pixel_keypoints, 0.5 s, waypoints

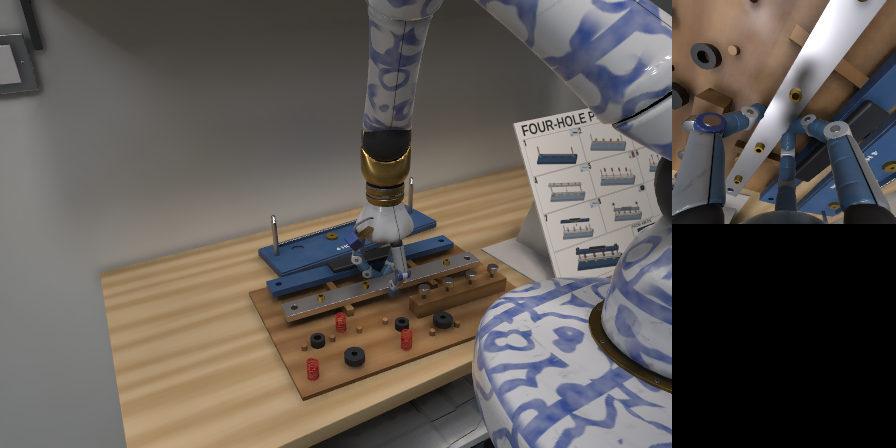R 81 94 828, 3 89 45, -41 -40 82, 21, tips 0 -31 146, 4 11 141, -8 11 141. Base. Camera 488, -4 -90 -44

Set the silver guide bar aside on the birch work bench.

R547479495550581503543569489t500526489i486484488m512487491 B500500500
